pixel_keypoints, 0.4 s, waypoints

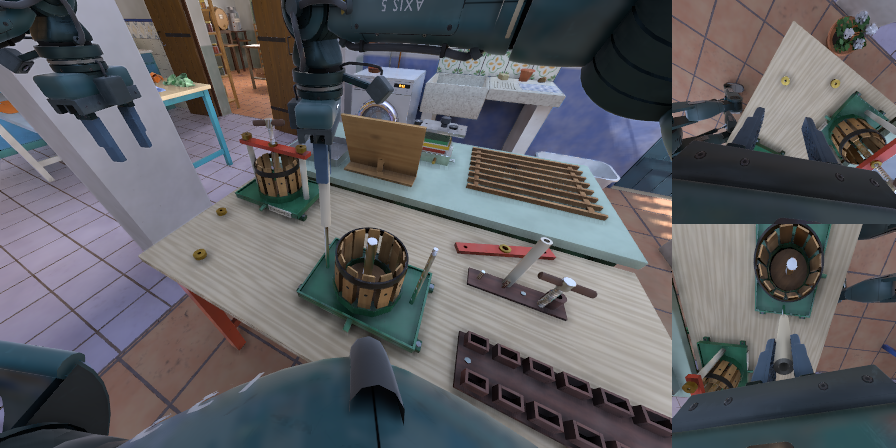R -21 -92 394, 1 73 68, -12 67 -73, 19. L -386 -144 421, -1 74 67, 12 -66 74, 53. Base. Head 7 43. Camera 509, 0 -73 -68

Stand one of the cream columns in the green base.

R485406698489481640488491681 L248271501 B500500500
